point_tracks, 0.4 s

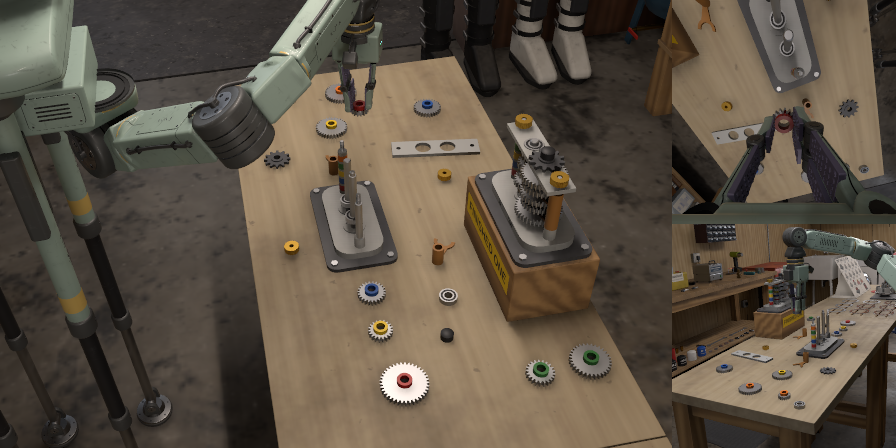R 43 -235 1513, 5 73 68, -98 -10 17, 22. Base. Camera 1054, -4 -74 -68
0: (356.2, 40.8, 1.431)
1: (369.3, 98.3, 1.509)
2: (347.2, 96.8, 1.517)
base: (0.000, 0.000, 0.000)

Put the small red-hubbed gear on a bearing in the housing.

0: (345.5, 72.5, 1.372)
1: (356.4, 130.3, 1.451)
2: (338.7, 129.2, 1.456)
